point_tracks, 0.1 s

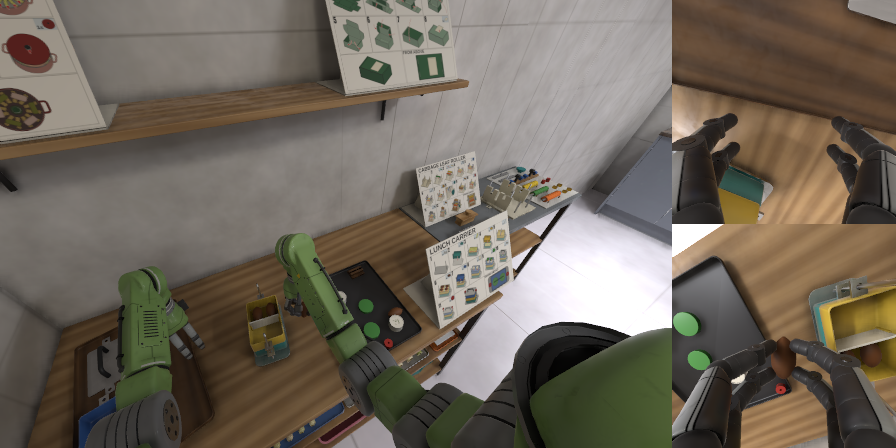R -98 255 764, 0 76 65, -100 5 -6, 13, tips 18 -15 146, 18 15 146, -18 16 147, -18 -18 146. L -450 336 744, 0 76 64, -77 -41 49, 105, tips 18 61 147, 18 -60 147, -18 -61 147, -18 61 147. Base. Camera 1689, 0 -76 -65
0: (299.3, 282.4, 0.687)
1: (308.3, 305.9, 0.765)
2: (297.4, 306.7, 0.763)
3: (0.018, -0.015, 0.146)
4: (0.018, 0.015, 0.146)
5: (-0.018, 0.016, 0.147)
6: (-0.018, -0.018, 0.146)
10: (166.6, 314.5, 0.667)
11: (174.6, 323.0, 0.775)
12: (194.4, 349.7, 0.714)
13: (0.018, 0.061, 0.147)
14: (0.018, -0.060, 0.147)
15: (-0.018, -0.061, 0.147)
16: (-0.018, 0.061, 0.147)
base: (0.000, 0.000, 0.000)

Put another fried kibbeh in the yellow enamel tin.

0: (299.1, 282.3, 0.687)
1: (306.1, 306.0, 0.765)
2: (299.4, 306.5, 0.763)
3: (0.018, -0.011, 0.145)
4: (0.018, 0.009, 0.144)
5: (-0.018, 0.008, 0.144)
6: (-0.018, -0.010, 0.144)
10: (166.5, 314.6, 0.667)
11: (174.5, 323.0, 0.775)
12: (194.3, 349.7, 0.714)
15: (-0.018, -0.060, 0.146)
16: (-0.018, 0.061, 0.146)
base: (0.010, 0.002, 0.063)
